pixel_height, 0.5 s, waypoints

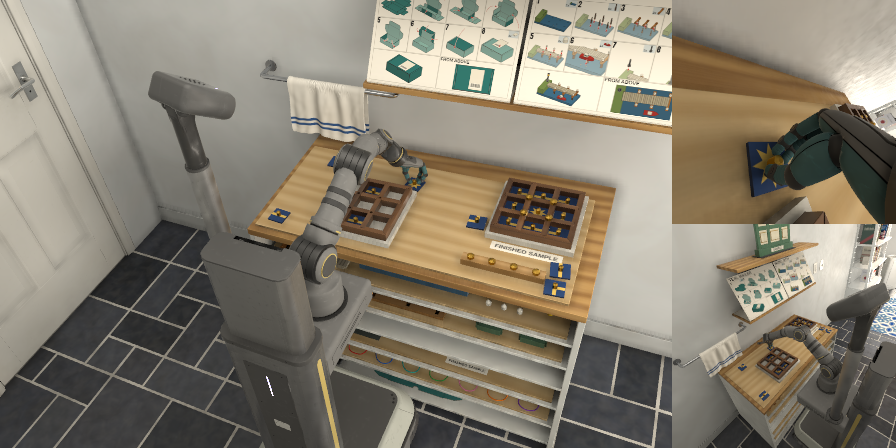R 115 1310 1574, 0 100 0, 98 0 18, 11, tips 13 27 104, 18 51 105, 3 51 105. Base. Camera 1341, -7 68 73, 99 11 0

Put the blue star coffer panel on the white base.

R413179030500500500489t500506498i500494498m500496500 B500500500
